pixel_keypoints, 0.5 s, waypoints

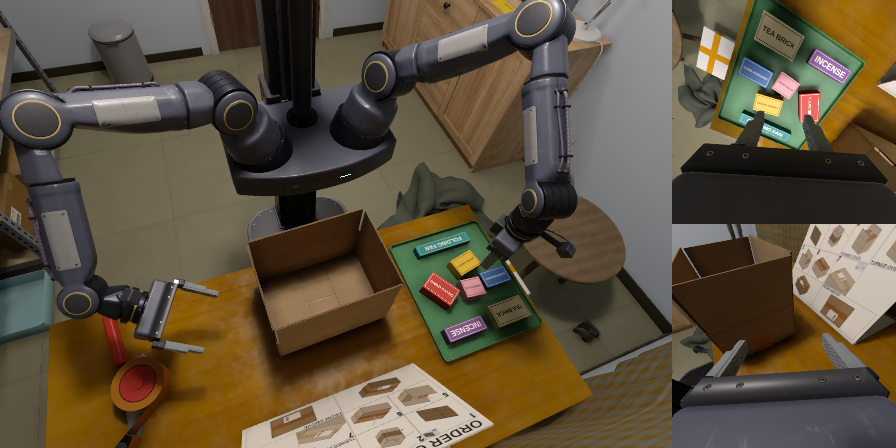R -274 203 752, 87 31 38, -7 85 -53, 108. L 368 74 835, -6 52 85, -73 56 -40, 56. Base. Camera 918, 7 -52 -85

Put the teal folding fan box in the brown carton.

R308623500 L655485582634543568635505576 B500500500
